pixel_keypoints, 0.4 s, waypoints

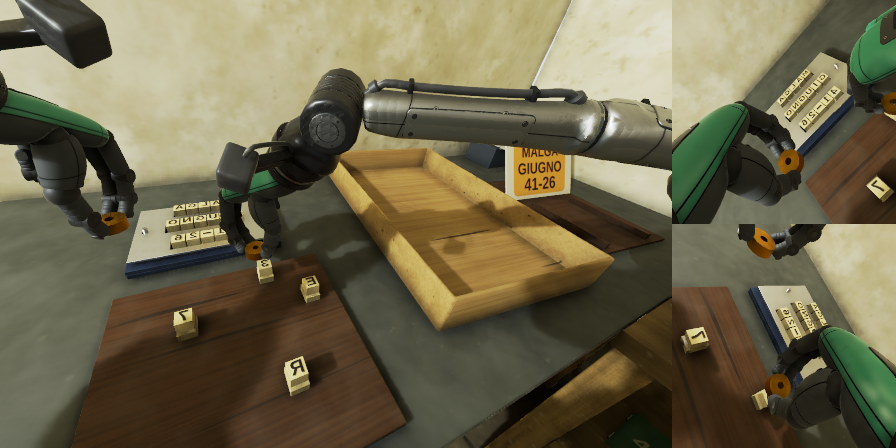R -114 31 368, -8 81 57, -87 -34 36, 21, tips 14 28 124, 24 64 125, 6 65 125, -10 42 57, -22 40 52. L -247 -9 281, -8 82 57, 16 57 -80, 21, tips 15 -28 124, 24 -64 125, 6 -64 125, -10 -43 56, -22 -42 51. Base. Head -13 14. Camera 330, 8 -81 -58

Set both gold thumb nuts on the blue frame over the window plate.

R412368766425473735412467710t504528490i498487495m500485494r500501499l500501499 L237288747284447734279436656t502474491i498513496m499514494r500500500l501501501 E500500
